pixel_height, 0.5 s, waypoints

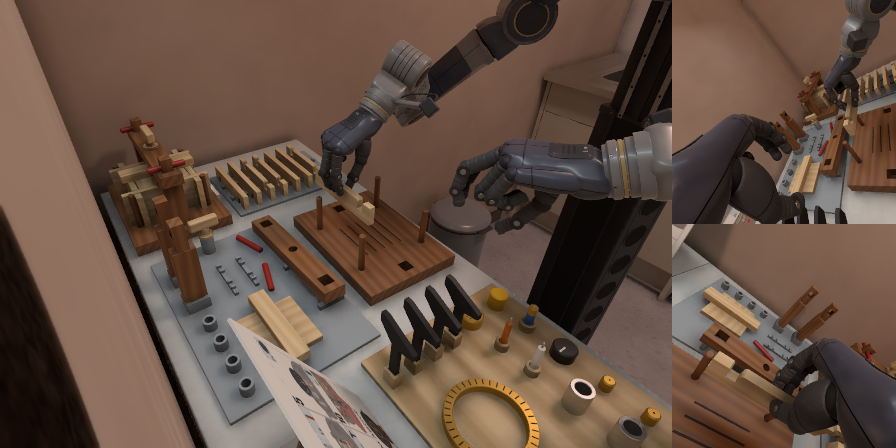R 12 403 666, -12 99 -6, -83 -13 -54, 7, tips 15 36 124, 24 57 126, 7 58 125, -10 43 56, -22 41 51. L 183 294 430, -43 88 20, 80 47 -37, 46, tips 15 -16 124, 24 -78 125, 6 -78 125, -10 -40 66, -22 -39 60. Base. Camera 549, 0 59 81, 100 0 0

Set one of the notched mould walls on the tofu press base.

R345192148500500499493t502521492i498489496m499491496r500500500l500500500 L483208255500500500501t500500500i500500500m500500500r500500499l500500500 B500500500
